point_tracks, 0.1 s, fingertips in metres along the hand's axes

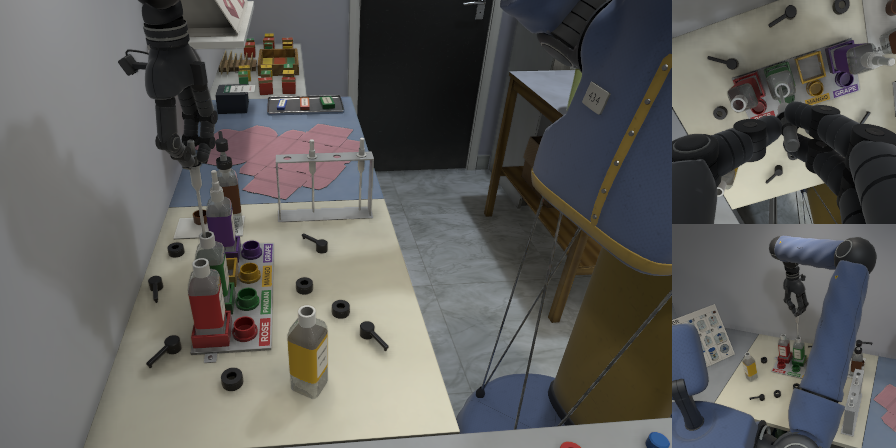R -239 -117 834, 0 81 59, 28 -57 77, 1, tips 0 -13 176, 15 10 178, -15 11 178. Base. Camera 710, 0 -83 -55
0: (175.4, 80.9, 0.763)
1: (186.1, 154.9, 0.826)
2: (192.5, 149.0, 0.842)
3 thumb: (0.000, -0.013, 0.176)
4 index: (0.015, 0.010, 0.178)
5 middle: (-0.015, 0.011, 0.178)
base: (0.000, 0.000, 0.000)

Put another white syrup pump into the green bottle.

0: (180.1, 111.4, 0.789)
1: (191.0, 180.4, 0.853)
2: (196.8, 174.4, 0.869)
3 thumb: (0.000, -0.010, 0.175)
4 index: (0.015, 0.008, 0.177)
5 middle: (-0.015, 0.007, 0.177)
